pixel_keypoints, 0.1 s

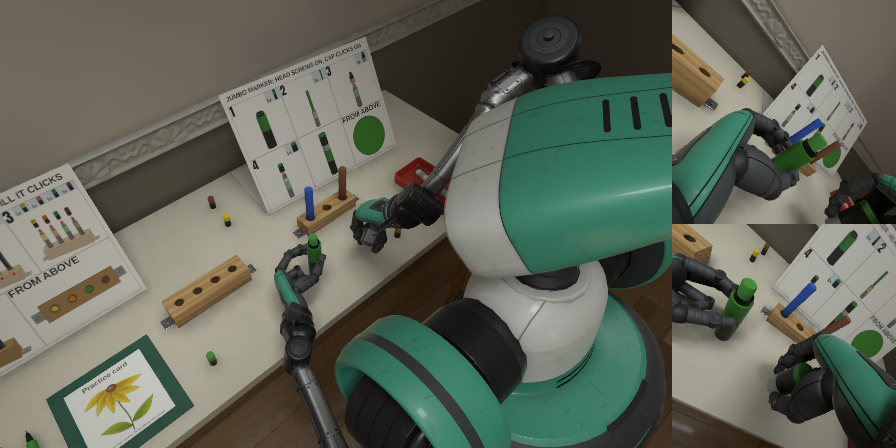R 71 40 1012, 2 65 76, -64 -57 51, 22, tips 16 28 124, 24 64 125, 6 66 125, -10 40 62, -21 40 55. L -49 65 997, 56 -63 54, 83 41 -37, 23, tips 15 -27 124, 24 -64 125, 7 -65 125, -11 -43 56, -22 -42 51. Base. Camera 1663, -1 -66 -75

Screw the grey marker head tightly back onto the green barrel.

R534440457537507465527499456t501519494i499491497m500489496r500500498l501500499 L441606501481549504471541499t501461483i497520492m498519491r500500500l501500500 B500500500
